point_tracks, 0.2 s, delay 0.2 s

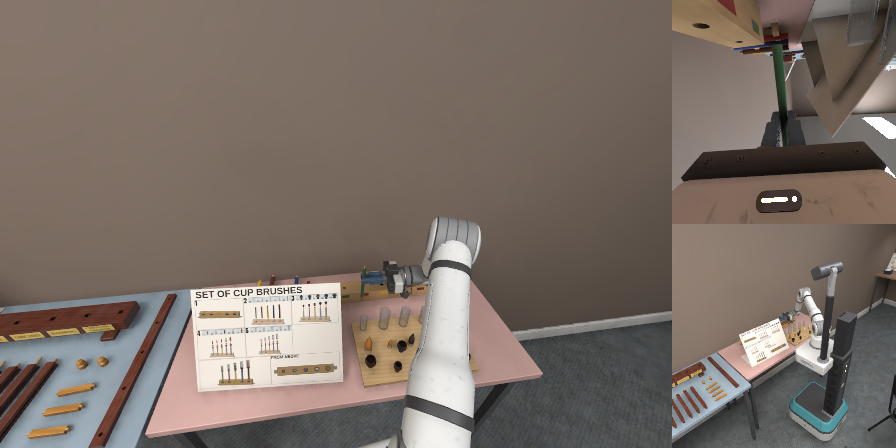R 99 189 886, -100 8 1, 3 55 -83, 10. Base. Camera 819, 0 -83 -56
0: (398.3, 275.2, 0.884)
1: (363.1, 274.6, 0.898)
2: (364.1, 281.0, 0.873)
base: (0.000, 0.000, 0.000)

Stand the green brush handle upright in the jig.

0: (383.5, 266.8, 0.920)
1: (349.9, 267.5, 0.931)
2: (350.3, 271.5, 0.914)
